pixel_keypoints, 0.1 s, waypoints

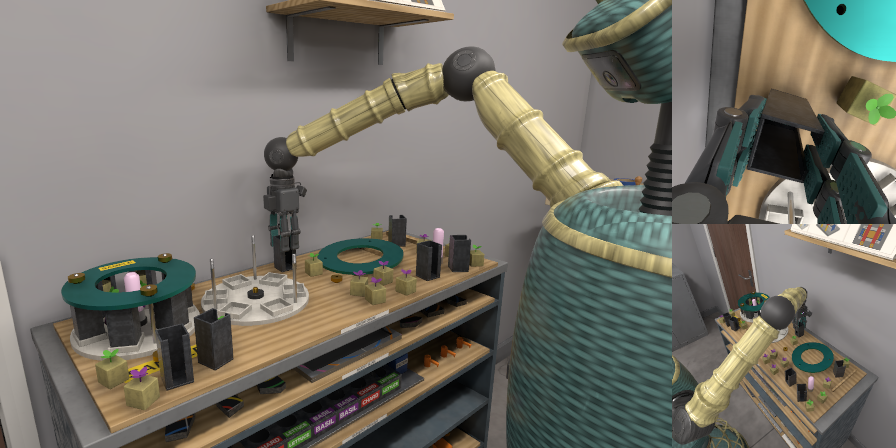R -137 46 1249, 1 96 28, 58 22 -78, 43. Base. Camera 1362, 0 -96 -28

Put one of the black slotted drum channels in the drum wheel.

R445449487442512486453519490 B500500500
